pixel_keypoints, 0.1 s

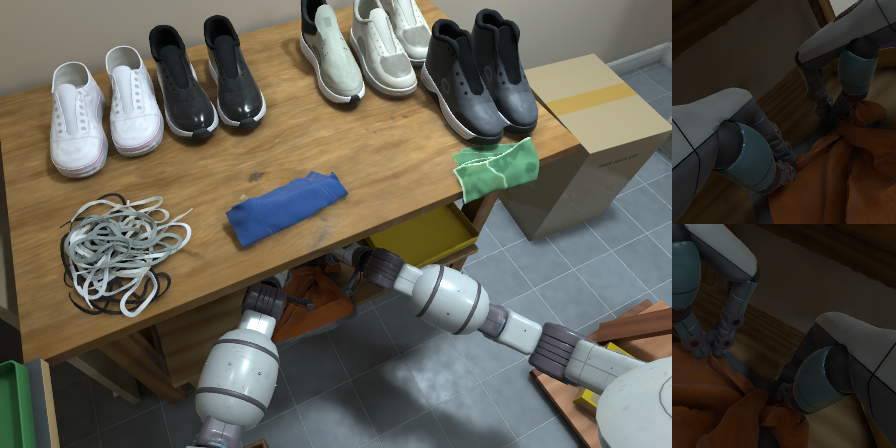R -50 85 1282, -39 30 87, -53 -85 6, 0, tips 20 52 153, 30 62 155, 6 60 154. L -142 130 1233, -2 31 95, 2 95 -31, 0, tips 22 -47 154, 30 -64 155, 6 -61 153. Base. Camera 1495, 1 -56 -83

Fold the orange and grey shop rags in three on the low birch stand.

R498528503483549503479540503t503516494i499487495m501496498 L440557499445577499445566499t503472489i498521491m500507497
